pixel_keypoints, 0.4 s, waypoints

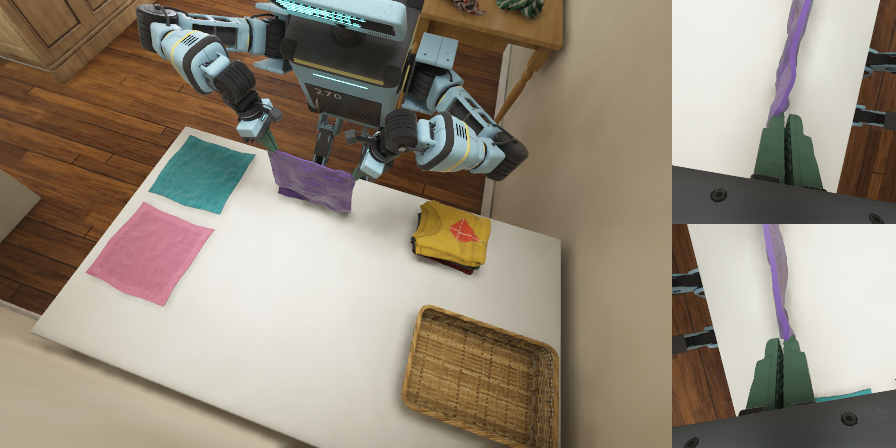R -177 -212 902, 25 53 81, -31 84 -45, 3. L 56 -134 873, -40 31 86, 33 -83 45, 3. Base. Camera 969, 5 -46 -88

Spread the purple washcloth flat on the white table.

R411360500433406497432412501 L537423511516449507514455511 B500499500
